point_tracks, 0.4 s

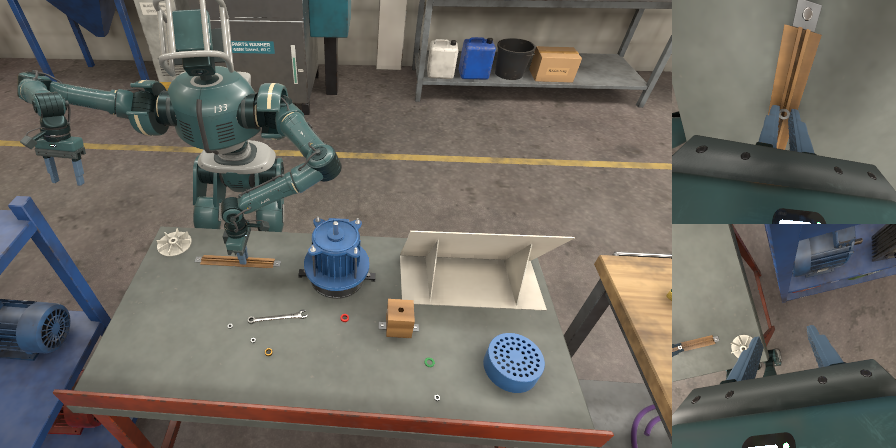R -756 -126 1227, -7 88 48, -99 -10 3, 62. L -299 110 1413, 1 72 69, -9 69 -72, 15. Base. Camera 1839, -1 -72 -69
0: (56.6, 137.0, 1.170)
1: (80.8, 179.7, 1.226)
2: (52.3, 176.9, 1.229)
10: (236.4, 230.8, 1.330)
11: (241.4, 261.1, 1.401)
12: (244.0, 253.1, 1.426)
base: (0.000, 0.000, 0.000)

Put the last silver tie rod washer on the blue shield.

0: (56.6, 137.1, 1.170)
1: (80.8, 179.8, 1.226)
2: (52.3, 177.0, 1.229)
10: (234.9, 223.2, 1.307)
11: (240.6, 252.6, 1.383)
12: (242.1, 248.0, 1.397)
